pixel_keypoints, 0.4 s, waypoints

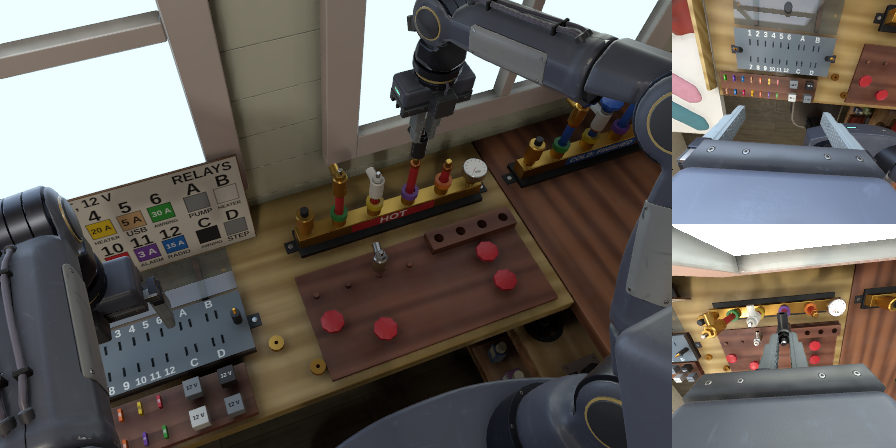R 139 -147 866, -1 53 85, 94 -29 19, 14. L -257 128 632, -1 53 85, 94 -29 19, 110. Base. Camera 884, 1 -53 -85

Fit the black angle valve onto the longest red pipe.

R597276502577365503592359501 L240597500336635500224690500 B500500500
